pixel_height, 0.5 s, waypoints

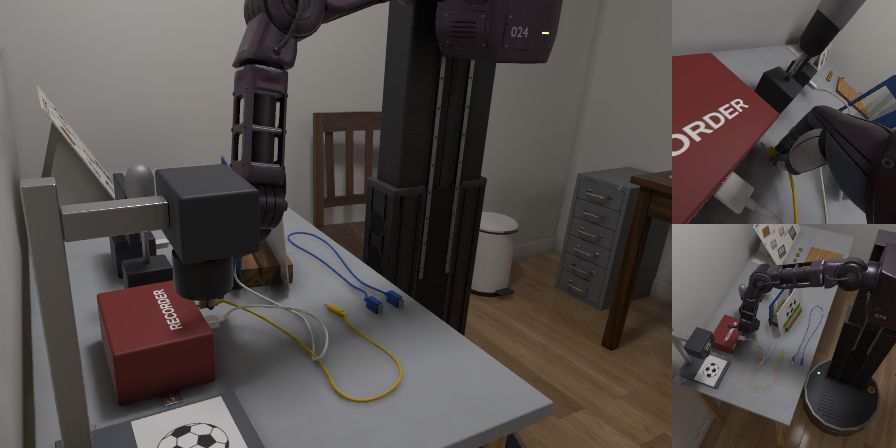R -180 399 734, -10 99 -7, -58 0 81, 5, tips 13 26 106, 14 44 106, 3 44 105, -10 40 102, -23 40 92. Base. Camera 445, 1 35 94, 100 -4 0

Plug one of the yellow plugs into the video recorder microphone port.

R200297047500500500495t502526491i502486494m501497498r500499500l500500500 B500500500
